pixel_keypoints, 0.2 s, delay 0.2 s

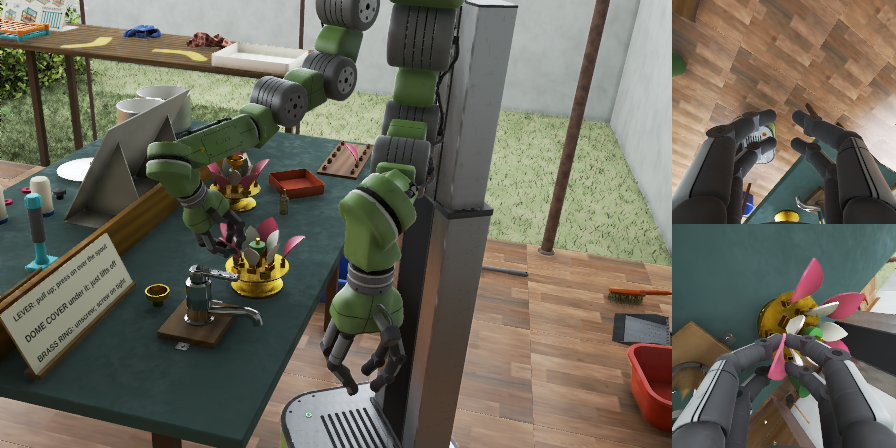R -226 44 1414, 34 63 69, 67 -68 29, 0, tips 19 -7 145, 18 7 146, -18 7 146, -18 -7 146. L 34 211 920, -7 90 44, -96 7 -29, 17, tips 18 16 146, 18 -16 146, -18 -16 147, -18 16 146. Base. Camera 796, 6 -90 -43

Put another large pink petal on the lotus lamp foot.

R368481503391539503397529503t500518490i500473484m500473484r500528483 L530616500513726501534722499t500499500i500500500m500500500r500500500 B500500500
